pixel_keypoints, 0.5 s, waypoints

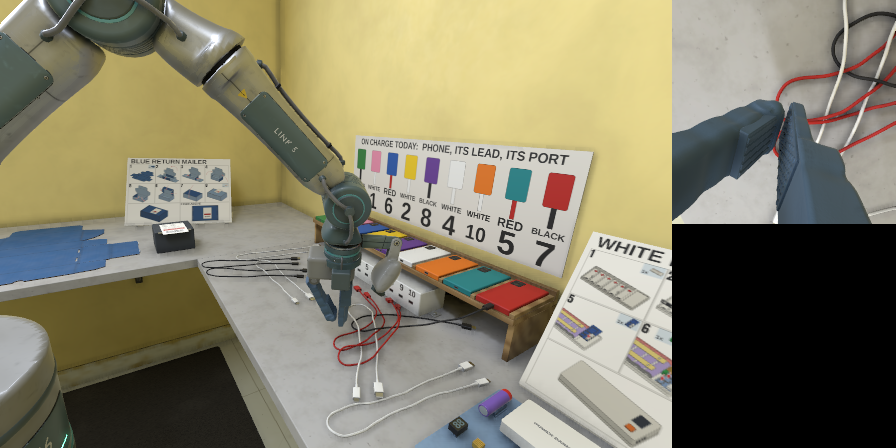R 4 181 644, -4 89 46, 100 5 -1, 3. Base. Camera 426, 4 -96 -28

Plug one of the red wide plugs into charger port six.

R504576541497651528510657512 B500500500
